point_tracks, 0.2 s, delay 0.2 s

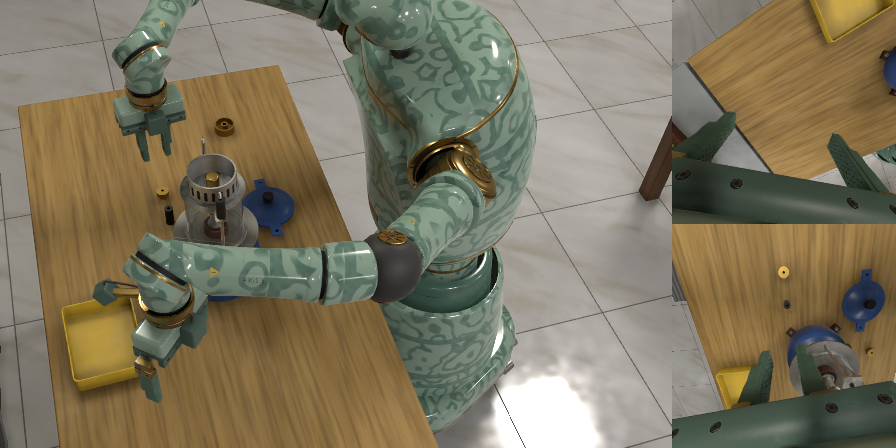R -320 -131 1595, -4 66 75, 90 -30 31, 28. L -221 188 1247, -4 65 76, 42 -68 60, 110. Base. Camera 1361, 5 -66 -75
0: (146.9, 98.0, 1.504)
1: (141.4, 153.0, 1.587)
2: (167.7, 145.7, 1.602)
10: (167.7, 308.6, 1.156)
11: (200.1, 323.2, 1.286)
12: (150.8, 395.4, 1.208)
base: (0.000, 0.000, 0.000)

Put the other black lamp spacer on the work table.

0: (156.9, 87.3, 1.415)
1: (151.3, 147.1, 1.497)
2: (177.9, 137.5, 1.514)
10: (167.8, 308.6, 1.156)
11: (200.1, 323.1, 1.286)
12: (150.9, 395.4, 1.208)
